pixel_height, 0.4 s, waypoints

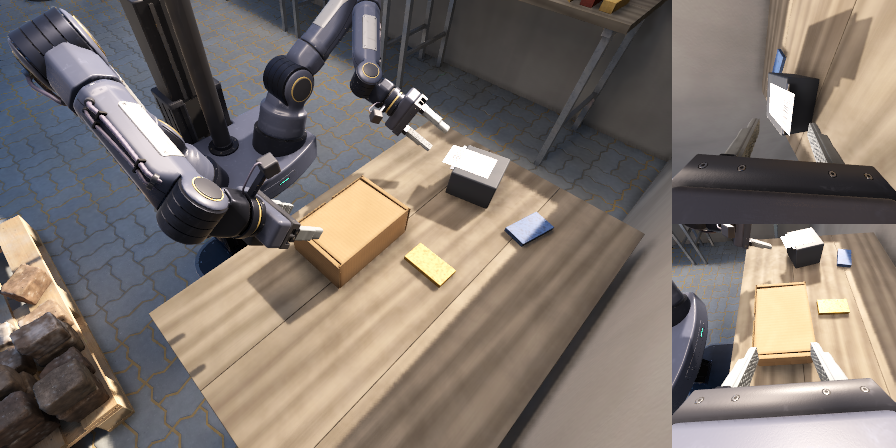R -71 516 412, 52 71 48, 70 -3 -72, 70. L 239 598 742, 77 42 -48, -35 91 22, 65. Base. Camera 706, -1 79 62, 100 1 0

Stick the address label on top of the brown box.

R300219191 L449149086500500500465 B500500500
